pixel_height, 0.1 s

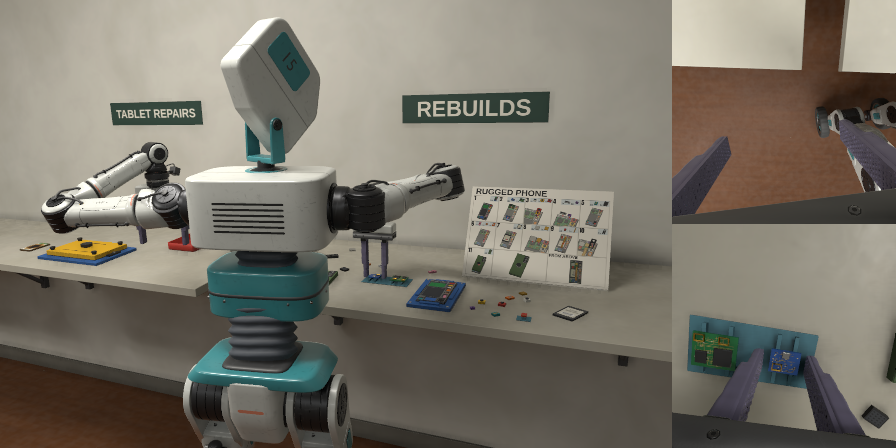R 103 595 1733, 0 100 0, -93 0 38, 48. L -527 437 1647, 0 100 0, 97 0 -23, 128. Base. Camera 616, -1 24 97, 100 4 0

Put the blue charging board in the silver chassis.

R374272022500500500481 L163239179
